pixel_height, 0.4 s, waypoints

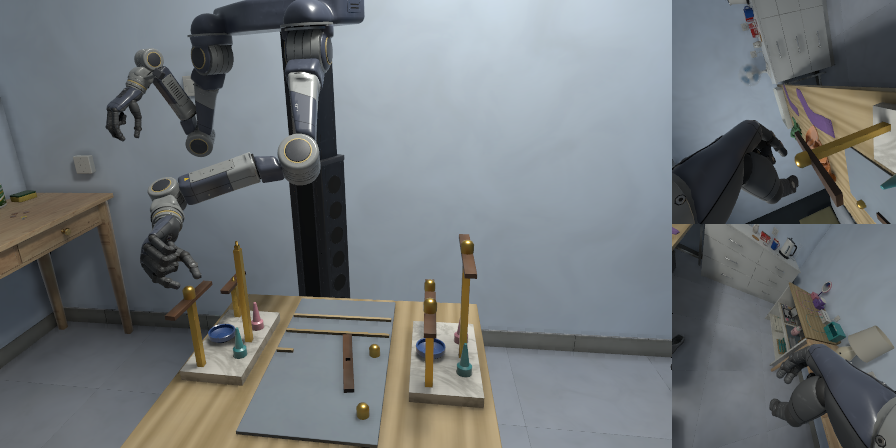R -633 211 1446, 0 100 0, -68 0 -73, 30, tips 15 24 125, 24 70 126, 7 69 125, -10 40 66, -21 39 59. L -305 391 816, 73 44 -52, 58 0 81, 19, tips 15 -23 124, 15 -70 125, 6 -43 75, -10 -40 66, -22 -39 59. Base. Camera 605, -2 34 94, 100 5 0

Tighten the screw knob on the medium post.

R128134393500500500499i500500500m500500500r500500500l499500500 L186289189t500500500i501500500m500500500r500500500l500500500 B500500500
